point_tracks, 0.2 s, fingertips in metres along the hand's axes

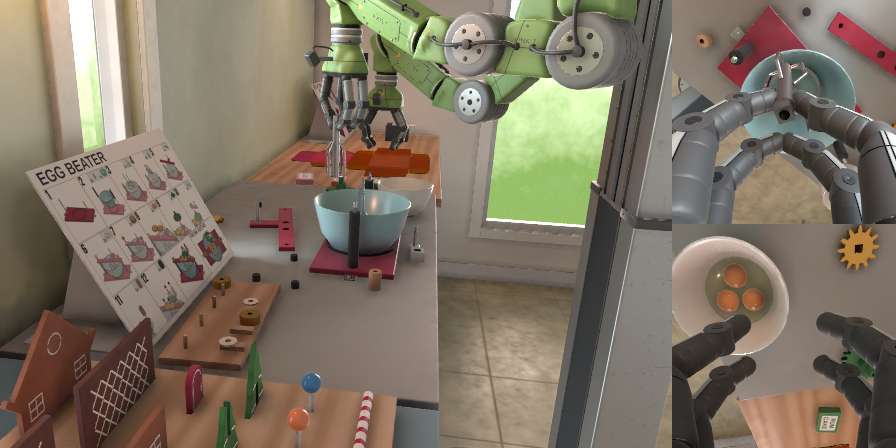R 125 -214 1533, -3 95 31, -94 -13 31, 46, tips 19 -31 146, 18 31 146, -18 31 147, -18 -31 147. L 15 -201 1146, -3 95 30, -57 -26 78, 7, tips 18 11 146, 18 -12 146, -18 -5 145, -18 4 145. Base. Camera 1269, 3 -95 -31
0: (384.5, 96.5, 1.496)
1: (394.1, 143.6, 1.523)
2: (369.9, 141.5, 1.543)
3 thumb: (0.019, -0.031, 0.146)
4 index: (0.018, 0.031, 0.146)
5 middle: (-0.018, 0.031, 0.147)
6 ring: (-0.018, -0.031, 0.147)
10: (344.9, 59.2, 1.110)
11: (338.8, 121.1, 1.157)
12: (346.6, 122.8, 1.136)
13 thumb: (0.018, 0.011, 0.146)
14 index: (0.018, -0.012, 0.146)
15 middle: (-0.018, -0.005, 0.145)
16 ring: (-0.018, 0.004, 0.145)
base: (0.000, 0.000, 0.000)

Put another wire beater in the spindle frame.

0: (384.5, 96.4, 1.496)
1: (394.1, 143.6, 1.523)
2: (370.0, 141.4, 1.543)
5 middle: (-0.018, 0.031, 0.146)
10: (364.1, 59.2, 1.157)
11: (359.8, 118.9, 1.202)
12: (363.6, 120.2, 1.185)
13 thumb: (0.018, -0.016, 0.129)
14 index: (0.018, 0.027, 0.120)
15 middle: (-0.018, 0.031, 0.119)
16 ring: (-0.018, -0.031, 0.118)
